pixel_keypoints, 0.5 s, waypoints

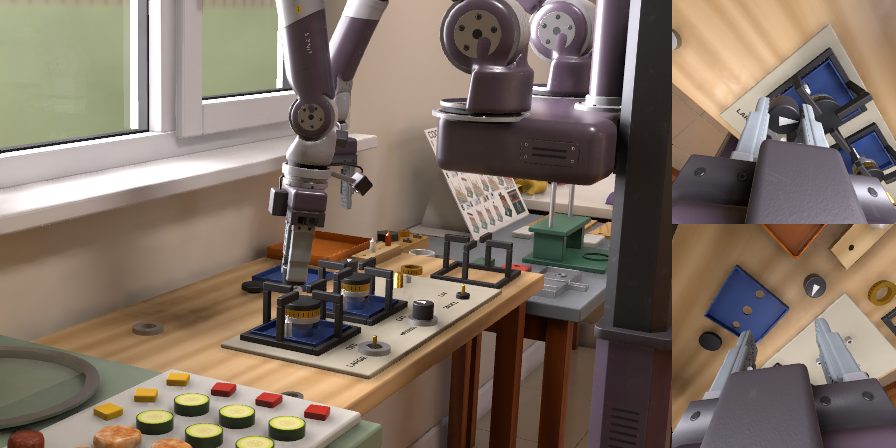R -16 -39 1998, -3 98 20, 91 -6 40, 65. L -60 65 1541, -13 98 18, -22 -20 96, 32. Base. Camera 514, 3 -98 -21

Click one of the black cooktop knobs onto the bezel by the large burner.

R492372500 L534478516515596504537605519 B500500500
